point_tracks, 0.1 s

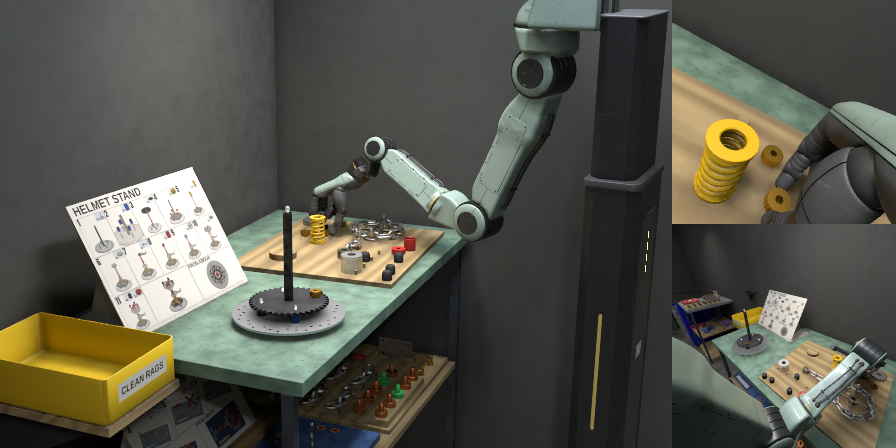R -28 13 2641, -11 99 13, -91 -15 40, 11, tips 19 34 149, 21 77 150, 8 52 89, -13 48 80. Camera 763, 0 -96 -27
0: (329.4, 183.7, 2.625)
1: (329.9, 228.6, 2.635)
2: (319.5, 226.8, 2.647)
3: (0.019, 0.034, 0.149)
4: (0.021, 0.077, 0.150)
5: (0.008, 0.052, 0.089)
6: (-0.013, 0.048, 0.080)

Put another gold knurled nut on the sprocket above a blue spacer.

0: (329.3, 184.1, 2.626)
1: (327.9, 228.6, 2.638)
2: (321.2, 227.4, 2.646)
3: (0.020, 0.039, 0.147)
4: (0.022, 0.071, 0.148)
5: (0.008, 0.052, 0.088)
6: (-0.013, 0.048, 0.079)
